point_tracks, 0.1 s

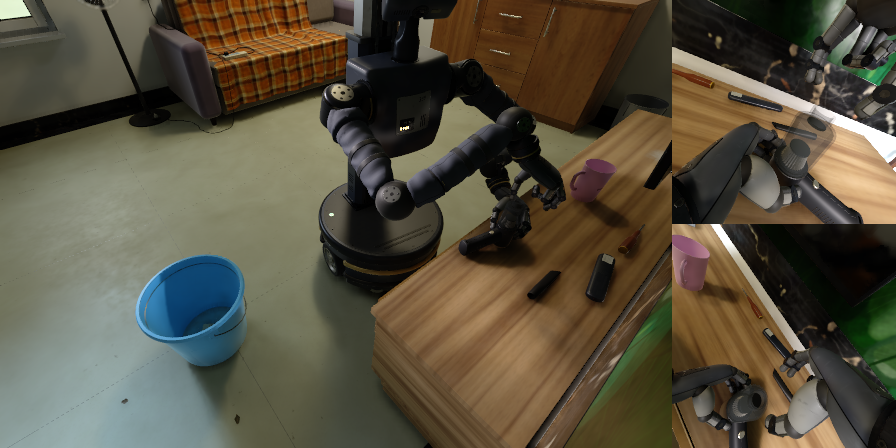R 501 -61 834, 1 74 67, 91 27 -31, 64, tips 14 7 124, 24 87 126, 7 86 125, -10 41 64, -22 40 59. L 495 19 943, -45 87 -19, -84 -35 41, 46, tips 15 -14 124, 21 -74 126, 4 -76 125, -12 -74 122, -27 -72 109. Base. Camera 1171, -2 -73 -68
0: (550.0, 158.8, 0.753)
1: (511.8, 195.3, 0.847)
2: (547.7, 203.6, 0.821)
3: (0.014, 0.007, 0.124)
4: (0.024, 0.087, 0.126)
5: (0.007, 0.086, 0.125)
6: (-0.010, 0.041, 0.064)
7: (-0.022, 0.040, 0.059)
10: (519.0, 194.1, 0.965)
11: (493.0, 225.4, 0.956)
12: (517.0, 233.5, 0.929)
13: (0.015, -0.014, 0.124)
14: (0.021, -0.074, 0.126)
15: (0.004, -0.076, 0.125)
16: (-0.012, -0.074, 0.122)
17: (-0.027, -0.072, 0.109)
base: (0.000, 0.000, 0.000)

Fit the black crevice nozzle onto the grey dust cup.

0: (563.9, 168.5, 0.725)
1: (522.9, 204.1, 0.822)
2: (560.2, 215.7, 0.788)
3: (0.015, 0.007, 0.124)
4: (0.024, 0.086, 0.125)
5: (0.006, 0.086, 0.125)
6: (-0.010, 0.041, 0.066)
7: (-0.021, 0.039, 0.060)
10: (519.1, 194.2, 0.965)
11: (495.7, 226.3, 0.953)
12: (514.3, 232.6, 0.932)
13: (0.017, -0.051, 0.114)
14: (0.020, -0.054, 0.121)
15: (0.004, -0.066, 0.123)
16: (-0.012, -0.068, 0.121)
